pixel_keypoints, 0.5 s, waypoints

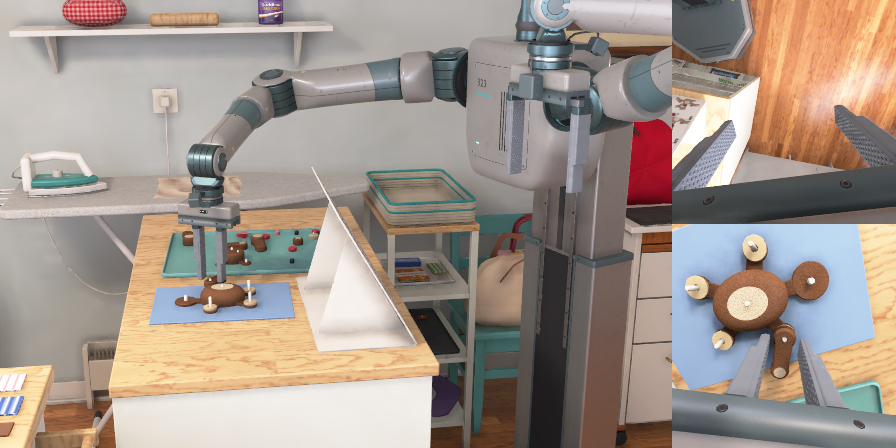R -276 112 2043, 0 96 29, -94 -9 33, 37. L 321 -76 1428, 1 96 29, 48 25 -84, 128. Base. Camera 736, -1 -96 -29

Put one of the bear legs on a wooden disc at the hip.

R367455533381531534358529531 L709311500738441500674412500 B500500500
